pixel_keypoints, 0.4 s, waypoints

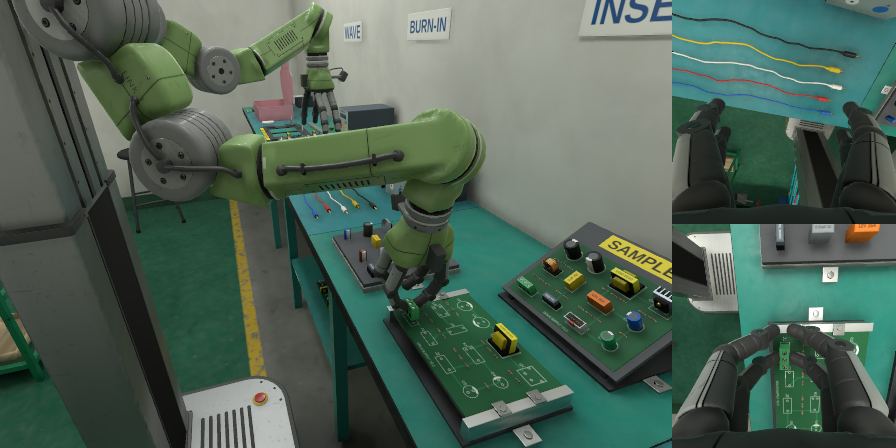R 110 108 581, -4 77 64, 96 -15 25, 7, tips 18 -12 147, 18 11 147, -18 12 147, -18 -12 147. L -46 -286 1057, 2 90 44, 46 38 -80, 126, tips 18 74 147, 18 -74 147, -18 -74 147, -18 74 147. Base. Camera 1227, -3 -90 -44

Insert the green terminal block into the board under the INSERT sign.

R585519502561607500578601503t500500500i500500500m500490496r500510495 L481283502495356501473343501
